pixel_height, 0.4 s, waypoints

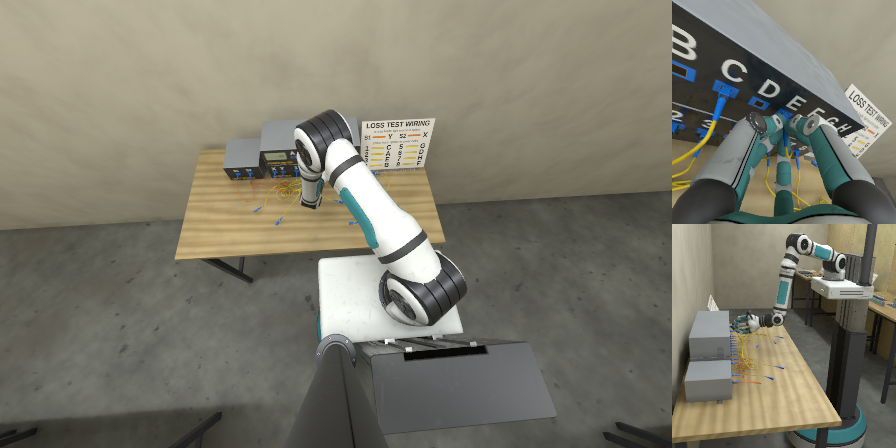R -42 799 681, 21 23 95, 93 25 -27, 17, tips 0 -10 147, 8 3 144, 12 17 143, -11 15 142, -9 1 146. Base. Camera 950, 0 91 41, 100 0 0

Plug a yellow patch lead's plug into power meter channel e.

R325158152500500500483t500507498i489497495m496495500r504495500l513498493 B500500500
